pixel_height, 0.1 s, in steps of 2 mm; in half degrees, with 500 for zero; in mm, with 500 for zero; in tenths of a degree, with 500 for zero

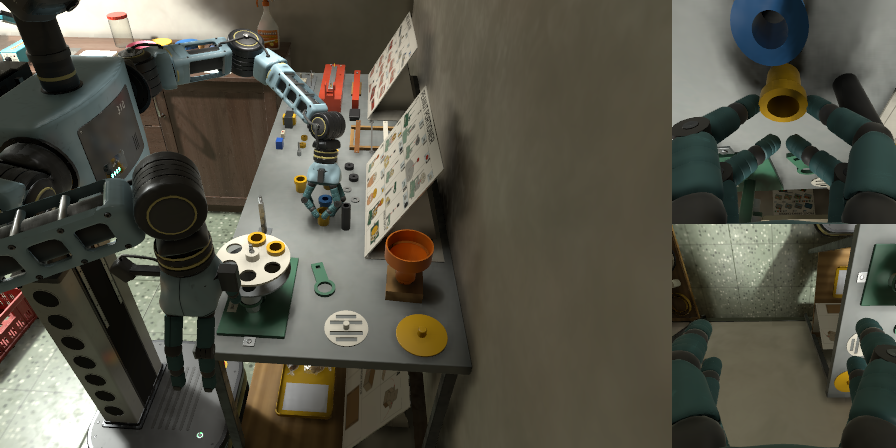R -162 484 359, 0 100 0, 6 0 100, 112, tips 19 -66 131, 19 66 131, -19 66 131, -19 -66 131. L -33 724 914, -6 94 -34, 98 0 -20, 32, tips 19 23 131, 19 -25 131, -19 -10 127, -19 10 127. Base. Camera 1631, 0 64 77, 100 0 0

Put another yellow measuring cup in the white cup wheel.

Rt500500500i500500500m500500500r500500500 L321210456500500500485t500490498i500516496m500501499r500498500 B500500500
